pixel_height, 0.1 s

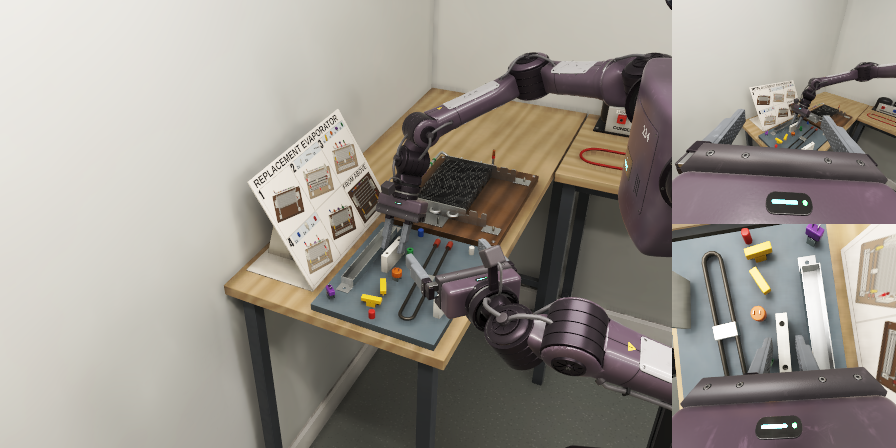R 92 979 1349, -24 89 -38, -85 0 53, 32. L 143 642 855, -29 7 95, 96 2 29, 110. Base. Camera 1045, -3 56 83, 100 5 0

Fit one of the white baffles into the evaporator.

R393247062500500500500 L448254403500500500500 B500500500
